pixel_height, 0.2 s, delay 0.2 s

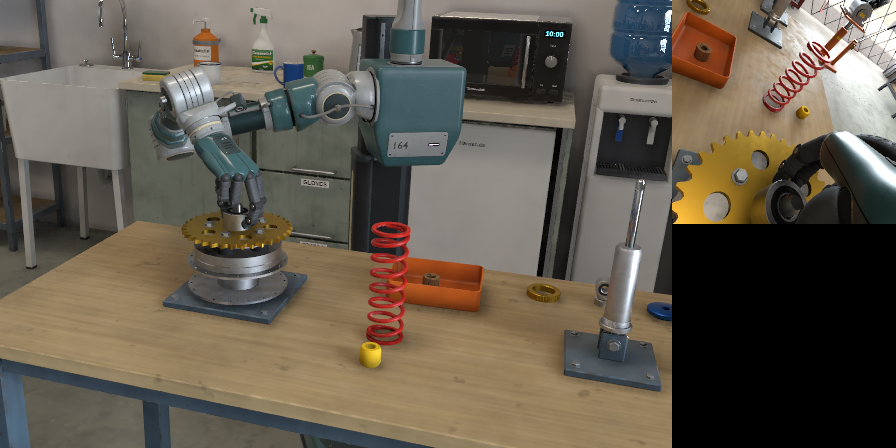R -149 397 1158, 0 100 -1, 78 0 -62, 38, tips 14 18 124, 23 71 125, 5 72 125, -10 43 56, -22 42 51. Camera 539, 1 33 94, 100 -3 0

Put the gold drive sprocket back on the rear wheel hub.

R238216140500500500485t504545482i498477493m500477490r500500500l501499501
